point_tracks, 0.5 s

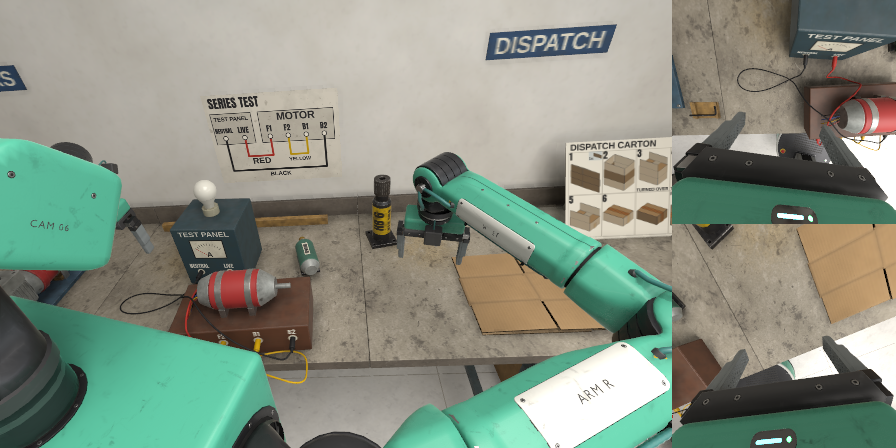R 202 66 757, 10 71 70, 97 10 -24, 110. L -473 47 783, 9 73 68, 98 6 -19, 110. Base. Camera 720, -6 -82 -57
0: (434.1, 213.0, 0.673)
1: (398.3, 249.8, 0.773)
2: (460.2, 257.1, 0.742)
10: (93.5, 202.8, 0.701)
11: (148.9, 246.2, 0.770)
12: (98.6, 241.9, 0.795)
base: (0.000, 0.000, 0.000)

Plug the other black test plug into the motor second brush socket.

done
